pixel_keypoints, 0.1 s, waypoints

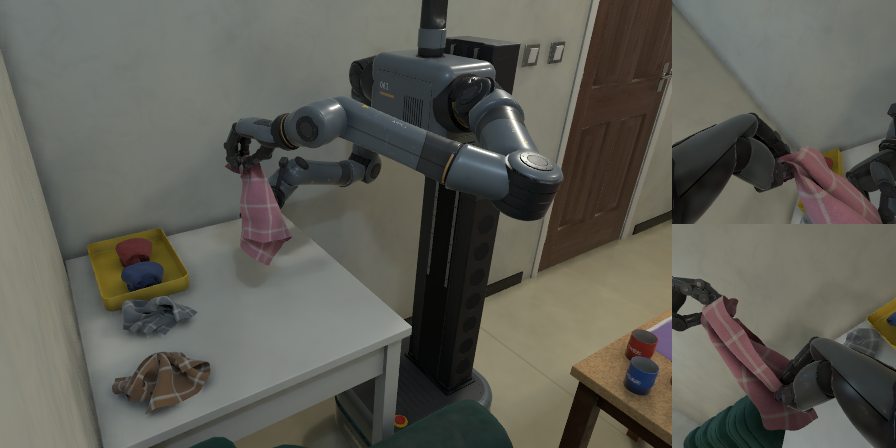R -152 -2 1085, 46 47 -76, -89 20 -42, 0, tips 15 40 124, 24 48 124, 6 49 125, -13 48 121. L -182 -127 976, -45 63 64, 71 68 -17, 0, tips 16 -42 122, 24 -54 124, 6 -55 124, -13 -49 121. Base. Camera 1477, 0 -89 -46

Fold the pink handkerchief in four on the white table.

R409449502430488508421490508t507537479i498478488m500487492r500501500 L431340496413414495406404494t506468483i498520490m500511494r500500500 B500500500
